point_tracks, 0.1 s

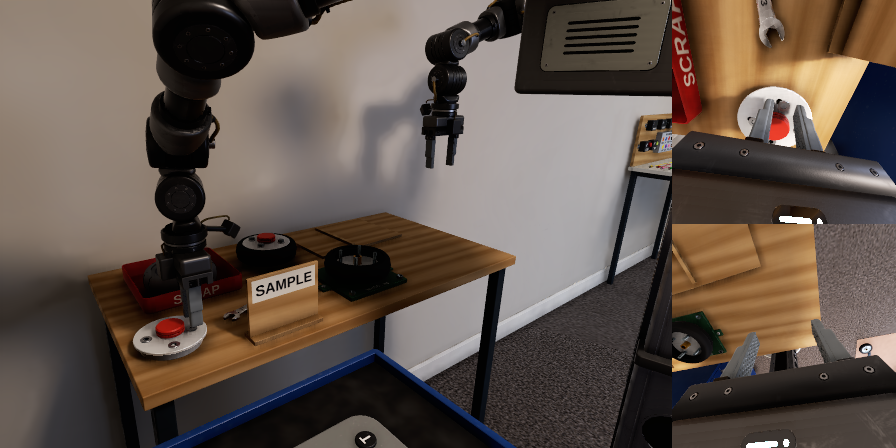R 278 -165 1145, -1 95 30, 80 -17 57, 70. L -241 152 725, -1 95 30, 55 26 -79, 27. Base. Camera 1255, 1 -95 -30
0: (443.1, 114.9, 1.108)
1: (427.6, 162.8, 1.119)
2: (450.2, 159.7, 1.171)
10: (185.0, 246.2, 0.688)
11: (195.9, 319.0, 0.706)
12: (187.9, 307.1, 0.743)
base: (0.000, 0.000, 0.000)

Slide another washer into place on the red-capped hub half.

0: (443.0, 114.9, 1.109)
1: (427.6, 162.8, 1.119)
2: (450.1, 159.7, 1.171)
10: (185.7, 252.6, 0.692)
11: (196.6, 324.6, 0.710)
12: (188.6, 312.5, 0.748)
